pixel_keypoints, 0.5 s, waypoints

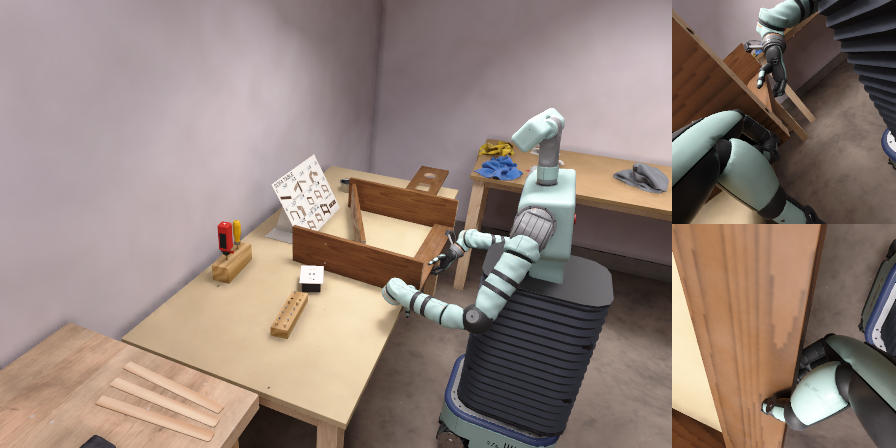R 385 174 1931, -90 19 -39, -3 88 48, 12, tips 13 27 104, 18 52 105, 3 52 105. L 281 298 1752, 19 75 63, -37 65 -66, 36, tips 13 14 102, 18 -35 53, 5 -34 54. Base. Camera 1787, 4 -88 -47

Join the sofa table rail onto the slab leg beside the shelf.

R616553497592560498592566495t503534482i499477488m501486493 L571585500573624502576610498t500500500i500500500m500500500 B500500500
